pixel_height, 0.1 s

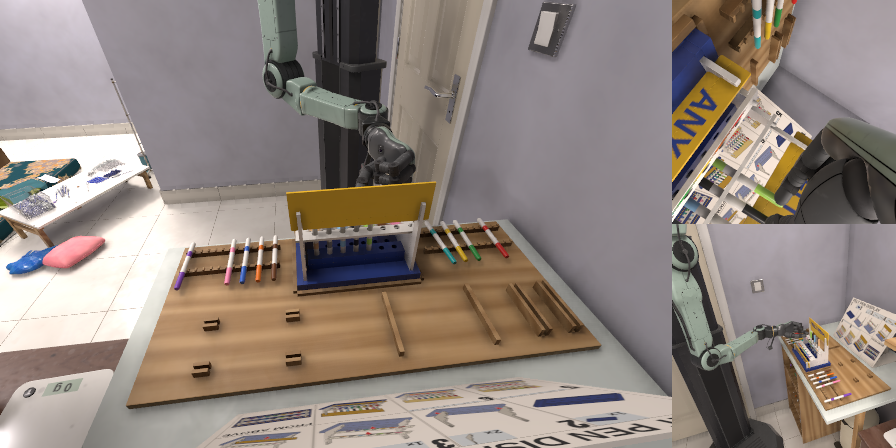R 59 320 500, -57 10 -82, 82 -1 -57, 2, tips 20 40 148, 21 73 151, 8 50 87, -13 48 79. Base. Camera 489, -1 62 79, 100 1 0

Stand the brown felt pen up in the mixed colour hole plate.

R361192168514498497501t500500500i500501500m500501501r500500500 B500500500
